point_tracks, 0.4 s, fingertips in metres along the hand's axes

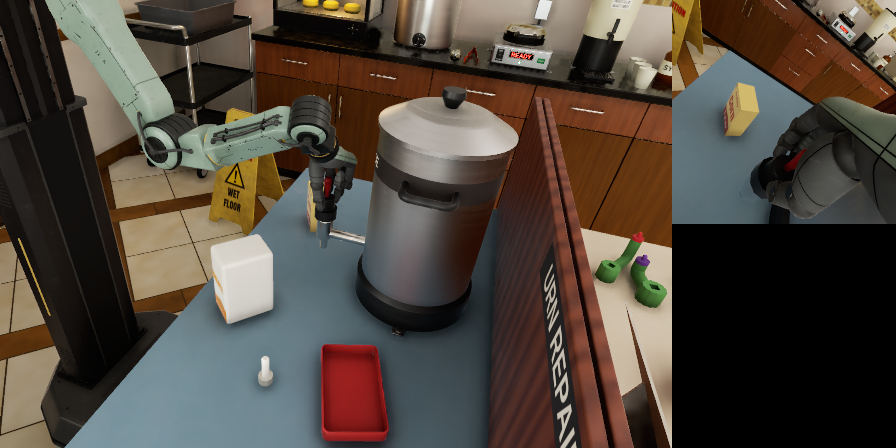R -22 -57 1018, -7 82 56, 46 -47 75, 28, tips 20 33 148, 31 80 149, 7 80 150, -13 52 68. Camera 726, 7 -82 -56
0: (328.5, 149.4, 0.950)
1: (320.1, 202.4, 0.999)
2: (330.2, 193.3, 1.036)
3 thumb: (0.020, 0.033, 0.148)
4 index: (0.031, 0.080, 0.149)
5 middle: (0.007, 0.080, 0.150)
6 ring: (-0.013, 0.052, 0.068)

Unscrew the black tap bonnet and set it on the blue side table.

0: (329.4, 148.3, 0.949)
1: (320.4, 201.6, 0.998)
2: (330.8, 191.9, 1.036)
3 thumb: (0.020, 0.031, 0.148)
4 index: (0.031, 0.081, 0.149)
5 middle: (0.007, 0.081, 0.150)
